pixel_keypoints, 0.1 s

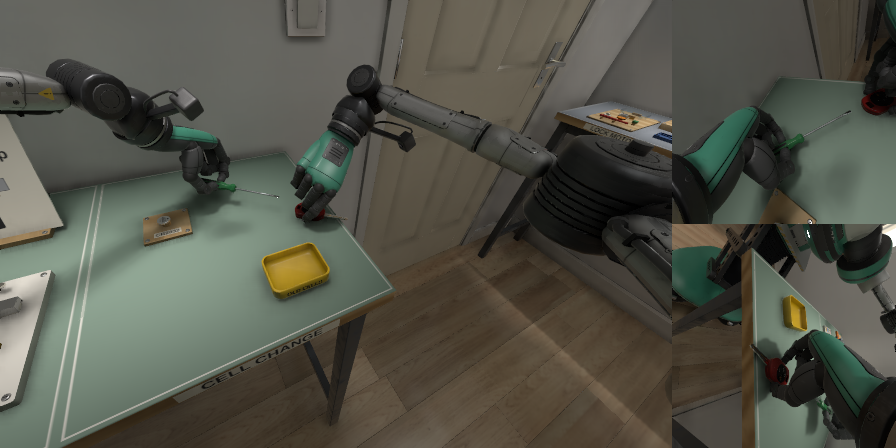R -48 -28 493, -48 59 65, -19 65 -73, 20, tips 16 22 124, 16 68 125, 6 45 63, -10 43 56, -22 41 51. L -218 -67 497, 11 77 63, -20 64 -74, 2, tips 18 -34 106, 18 -58 108, 6 -44 67, -10 -41 60, -21 -38 55. Base. Head -14 27. Camera 1187, 6 -74 -67

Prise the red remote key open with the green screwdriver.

R505405503475472492471483515t502522494i502479494m500500500r500500500l500500500 L366373541390467541395459531t500493496i501508496m500500501r500500500l501500500 B500500500
